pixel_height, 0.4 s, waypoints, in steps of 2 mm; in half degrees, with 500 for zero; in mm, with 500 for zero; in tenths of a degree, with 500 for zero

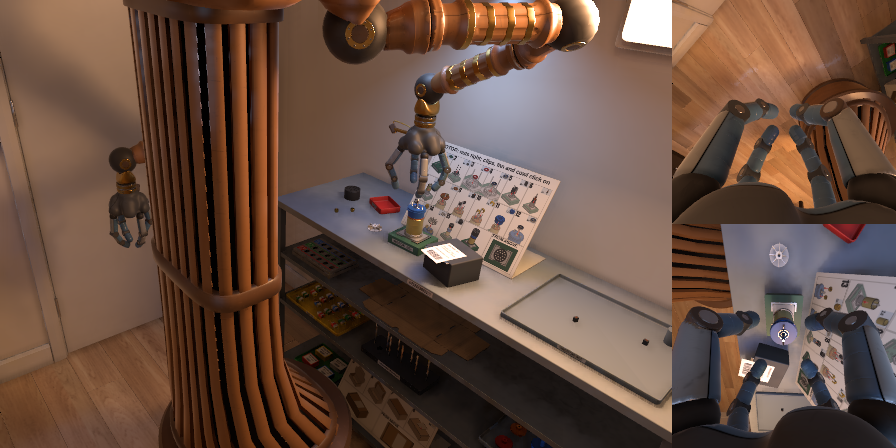R 270 593 1440, 0 100 1, 100 0 1, 94, tips 0 -59 179, 53 0 179, 0 54 179, -54 0 179. L -628 887 1547, 0 100 0, 63 0 78, 30, tips 0 25 179, 24 0 179, 0 -25 179, -25 0 179. Base. Camera 1589, 2 45 89, 100 -5 0

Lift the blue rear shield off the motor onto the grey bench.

R419188493500500500488t500507500i497500500m500494500r505500500 L133239351500500500499t500500500i500500500m500500500r500500500 B501501500
